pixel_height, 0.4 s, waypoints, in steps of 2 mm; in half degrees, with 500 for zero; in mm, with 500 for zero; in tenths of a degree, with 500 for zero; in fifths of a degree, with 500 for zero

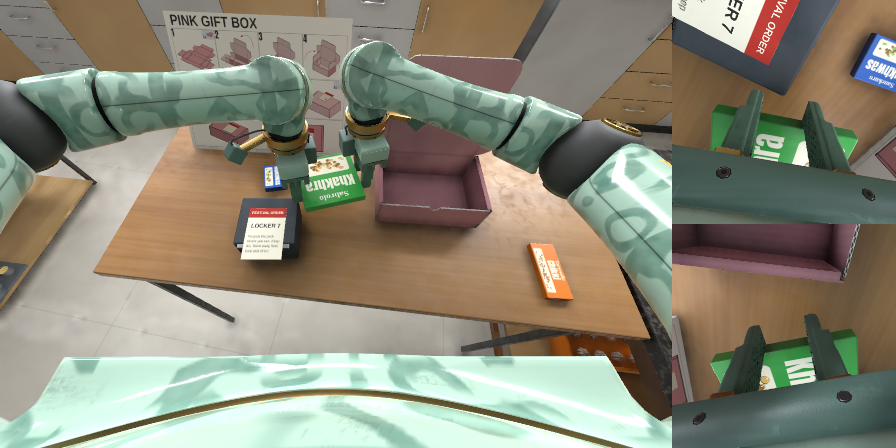R 55 425 363, 3 100 1, 26 0 -97, 36. L -83 425 326, -3 100 -1, -25 0 97, 36. Base. Head 0 60. Camera 1336, 0 87 50, 100 0 0

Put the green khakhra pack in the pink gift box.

R359174456499499502499 L296186456501499499499 B502496485 E499500
